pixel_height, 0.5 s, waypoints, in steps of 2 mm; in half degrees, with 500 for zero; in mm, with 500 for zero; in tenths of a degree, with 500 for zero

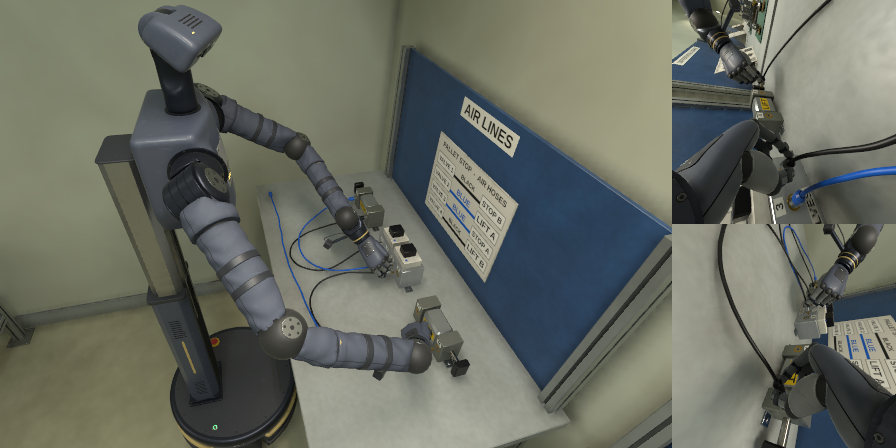R 267 934 582, 53 83 13, -24 0 97, 4, tips 18 33 124, 16 60 125, 7 45 63, -10 43 56, -22 42 51. L 187 931 868, 56 81 18, -30 0 95, 3, tips 14 -34 123, 22 -58 126, 7 -45 63, -10 -43 56, -22 -42 51. Base. Camera 1854, 2 64 76, 100 -3 0

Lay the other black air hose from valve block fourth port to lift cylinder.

R422350455499497500496t498509497i501491497m500500500r500500500l500500500 L383274456500502500497t507492498i496509496m500500499r500500500l501501501 B500500500
